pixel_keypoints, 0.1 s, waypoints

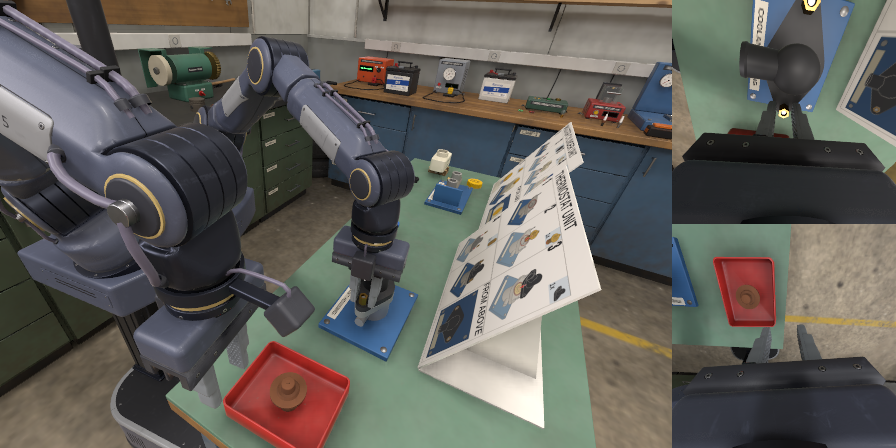R -118 160 336, -6 84 54, -36 49 -80, 36. L 48 126 553, -6 84 54, 92 25 -29, 21. Camera 493, 6 -84 -54

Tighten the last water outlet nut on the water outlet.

R371600503405690502372758503 L535523500532609505521604494
